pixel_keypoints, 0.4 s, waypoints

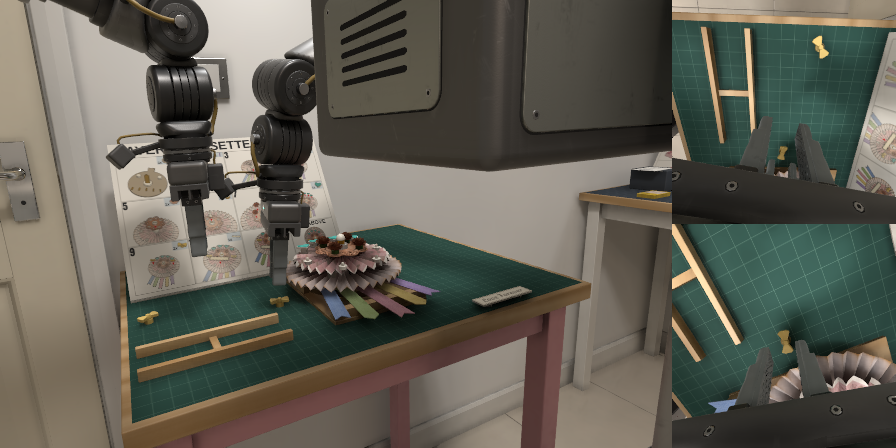R -93 79 673, -5 98 19, -27 -20 94, 26. L -197 30 609, 5 97 22, -27 -20 94, 26. Base. Camera 279, -5 -97 -22

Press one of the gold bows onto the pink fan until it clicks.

R444499515 L353404500 B500500500
